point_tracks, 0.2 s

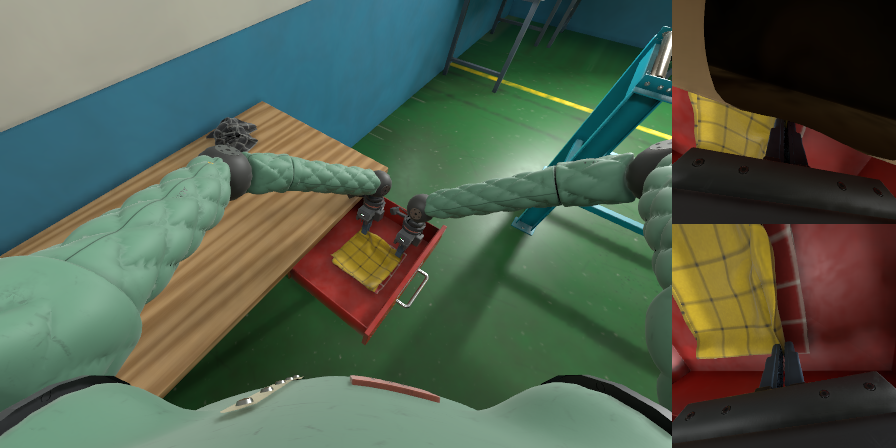R 226 102 1009, -17 72 67, 62 -45 65, 4. L 111 24 1067, -13 75 65, 61 -45 64, 3. Base. Head 0 54. Camera 1584, 0 -57 -82
0: (410.5, 227.7, 0.929)
1: (397.0, 253.5, 1.002)
2: (400.3, 249.9, 1.017)
10: (371.3, 204.0, 0.989)
11: (366.2, 227.9, 1.075)
12: (362.8, 230.7, 1.060)
base: (0.000, 0.000, 0.000)
head: (-0.001, 0.949)

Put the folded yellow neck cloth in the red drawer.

0: (410.5, 227.4, 0.929)
1: (396.8, 253.3, 1.001)
2: (400.3, 249.5, 1.018)
10: (371.3, 204.1, 0.990)
11: (365.9, 228.1, 1.074)
12: (363.0, 230.6, 1.061)
head: (-0.001, 0.948)
